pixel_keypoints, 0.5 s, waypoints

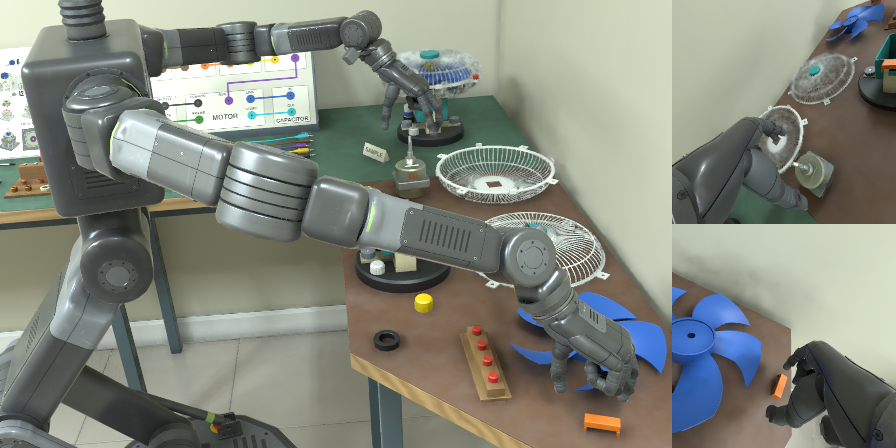R 329 210 907, 7 88 47, 95 8 -29, 40, tips 15 9 124, 15 84 126, 6 44 74, -10 40 66, -22 39 59. L 155 -206 1493, 8 88 47, -91 -13 40, 94, tips 15 8 124, 24 -101 126, 6 -102 125, -10 -40 66, -21 -39 60. Camera 688, -7 -88 -47

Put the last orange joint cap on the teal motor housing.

R775658486741767486788778486t500500500i501500500m500500500r500500500l501500499 L570270500545350501599356500t500500500i500499500m500500500r500500500l500500500
